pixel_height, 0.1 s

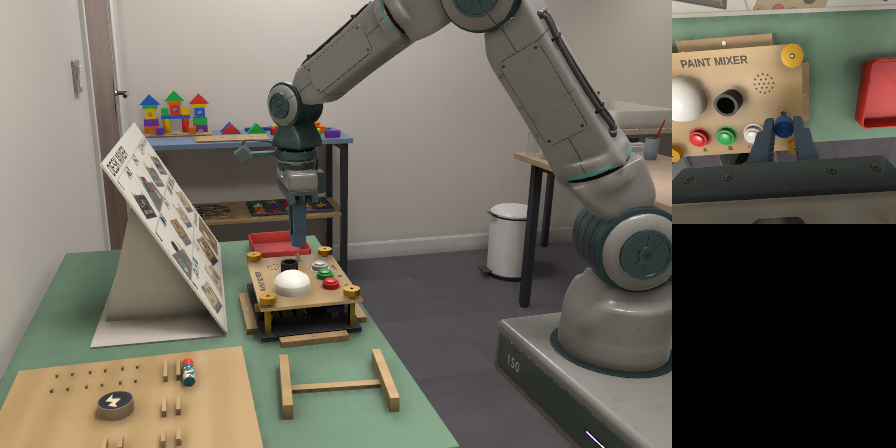R -65 324 1004, 0 100 1, -25 -1 97, 21. Base. Camera 423, 0 29 96, 100 0 0

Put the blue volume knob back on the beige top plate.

R297238096500500500479 B500500500
